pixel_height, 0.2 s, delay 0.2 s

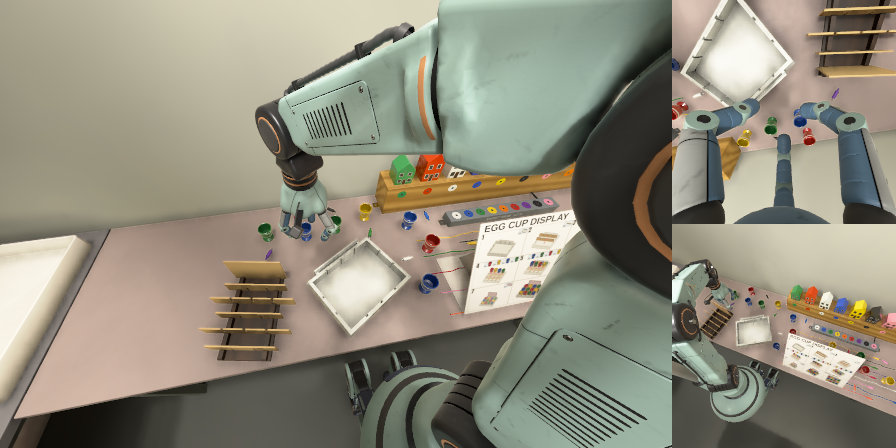R -61 422 301, 1 100 1, -84 0 54, 49, tips 0 -40 147, 25 15 147, -25 15 147. Base. Camera 685, 0 80 60, 100 0 0

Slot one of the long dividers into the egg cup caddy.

R294243240500531501477t500515497i485492494m515492494 B500500500
